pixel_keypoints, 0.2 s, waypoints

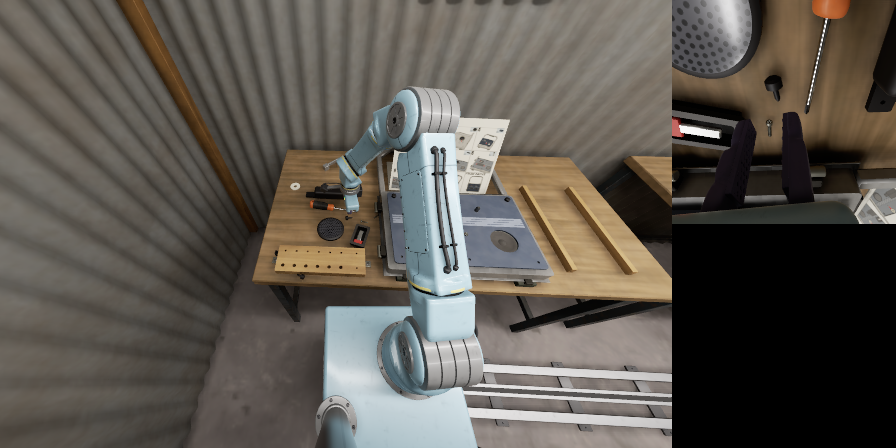R 48 -72 860, 0 57 82, -12 -81 57, 23. Base. Head 0 55. Camera 740, 0 -57 -82

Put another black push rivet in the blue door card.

R513440511512480509511467509
